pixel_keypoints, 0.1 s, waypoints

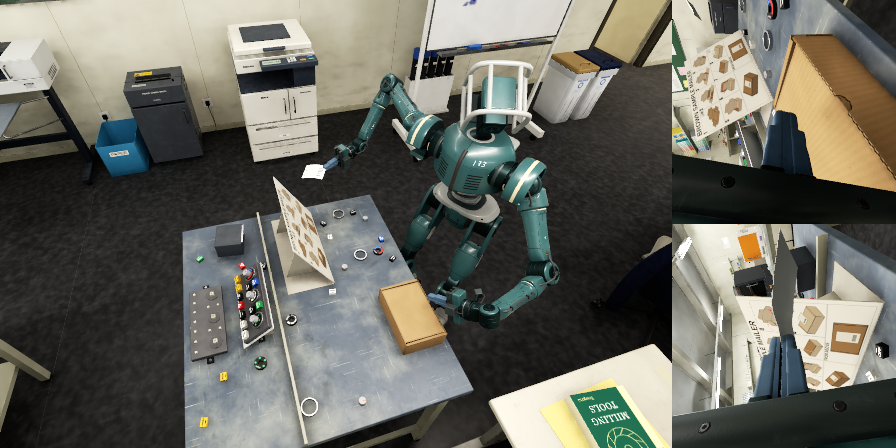R -46 -263 1677, -78 56 -29, 13 59 80, 0. L 341 260 1281, -67 -14 73, 15 94 31, 0. Base. Camera 2009, 1 -68 -73

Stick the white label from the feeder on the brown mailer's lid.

R512419459500444444500448445 L610626461586625475585617482 B500500500
